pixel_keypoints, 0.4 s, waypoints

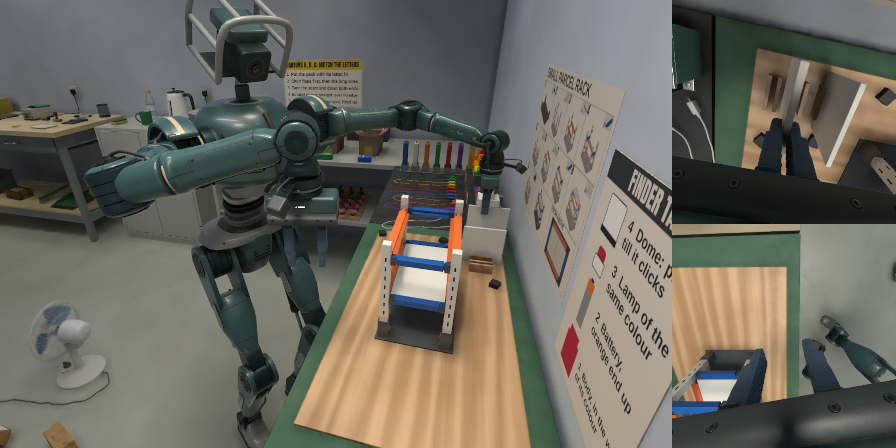R -49 59 646, 3 89 45, -100 -1 9, 41. L 457 -45 1161, 3 90 44, -31 43 -85, 7. Base. Camera 645, -3 -89 -45

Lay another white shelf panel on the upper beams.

R466452500489550500451549500 L645366403639431406639429401 B500500500
